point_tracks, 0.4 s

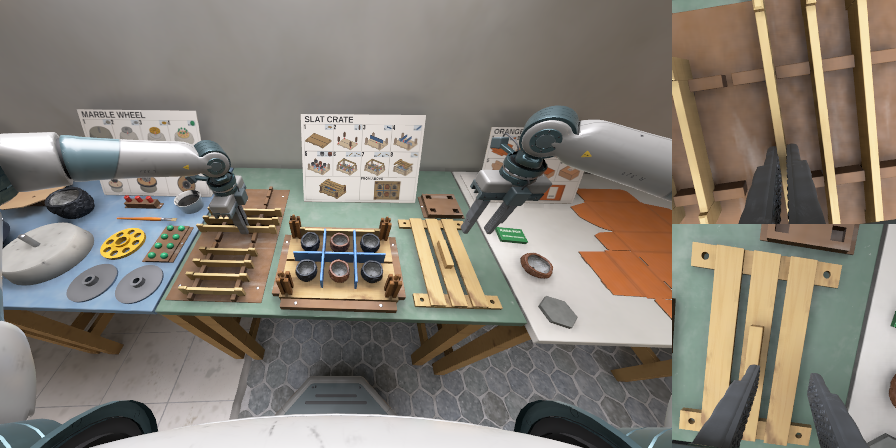R 370 10 585, 0 66 75, 100 2 -2, 50. L -297 16 728, 0 66 75, 3 -75 66, 7. Base. Head 0 49. Camera 586, 0 -66 -75
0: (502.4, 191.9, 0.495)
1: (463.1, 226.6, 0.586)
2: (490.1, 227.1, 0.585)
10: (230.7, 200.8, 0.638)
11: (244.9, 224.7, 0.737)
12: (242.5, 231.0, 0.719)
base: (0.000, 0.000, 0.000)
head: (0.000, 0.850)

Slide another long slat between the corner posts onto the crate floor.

0: (502.6, 191.7, 0.494)
1: (463.2, 226.5, 0.586)
2: (490.2, 227.1, 0.584)
10: (222.3, 176.2, 0.561)
11: (239.1, 207.4, 0.658)
12: (236.9, 212.3, 0.645)
